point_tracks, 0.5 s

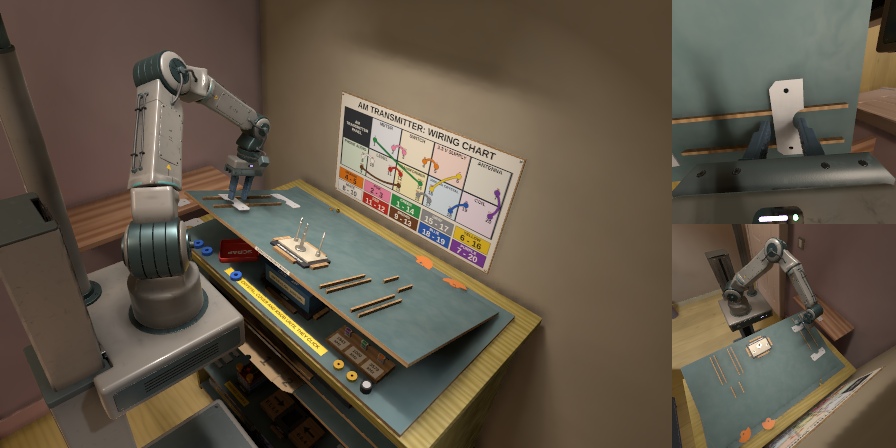R -303 -88 1375, -30 89 33, -66 6 -75, 37. Base. Camera 1700, 7 -83 -56
0: (246.0, 157.7, 1.335)
1: (244.4, 194.3, 1.397)
2: (229.2, 194.5, 1.354)
base: (0.000, 0.000, 0.000)

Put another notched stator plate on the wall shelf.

0: (245.2, 161.2, 1.339)
1: (243.7, 197.4, 1.401)
2: (228.5, 197.7, 1.358)
